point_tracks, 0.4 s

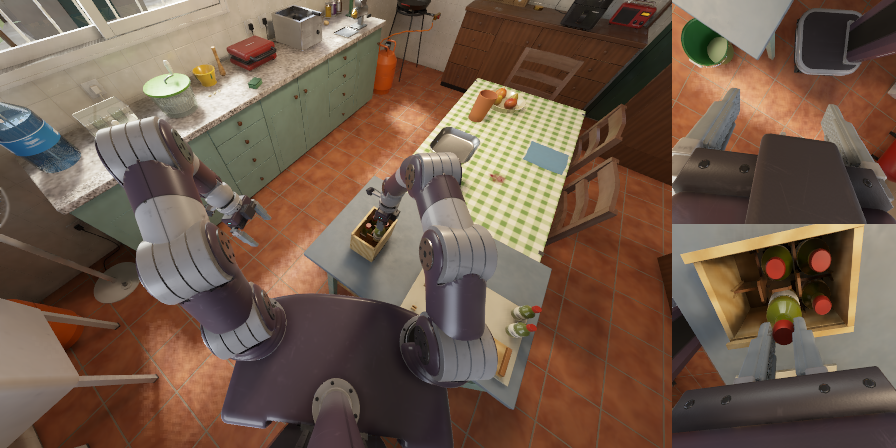R 187 2 909, 0 54 84, 60 -68 43, 23. L -253 19 749, 39 56 73, -24 83 -51, 94. Base. Camera 953, 0 -53 -85
0: (386.9, 205.7, 0.808)
1: (378.5, 227.2, 0.900)
2: (383.9, 219.9, 0.919)
10: (232.9, 206.5, 0.661)
11: (251.4, 243.7, 0.720)
12: (265.7, 214.9, 0.778)
base: (0.000, 0.000, 0.000)

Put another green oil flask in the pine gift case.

0: (384.3, 213.6, 0.850)
1: (377.9, 231.4, 0.947)
2: (380.4, 228.1, 0.956)
